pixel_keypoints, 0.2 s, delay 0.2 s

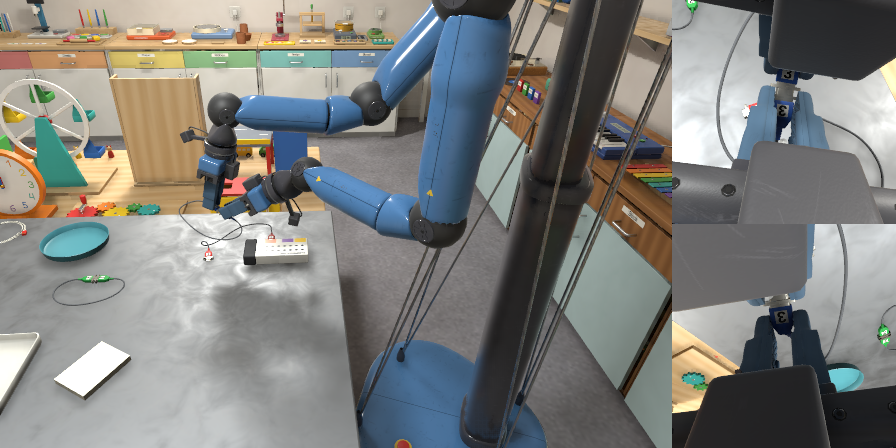R -290 -52 1086, -26 83 49, -23 44 -87, 16. L -250 -32 1086, -85 33 41, 25 -44 87, 16. Base. Camera 681, 1 -84 -54

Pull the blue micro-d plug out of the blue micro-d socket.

R377390498372458492368462505 L433451500395476494391481507 B500500500
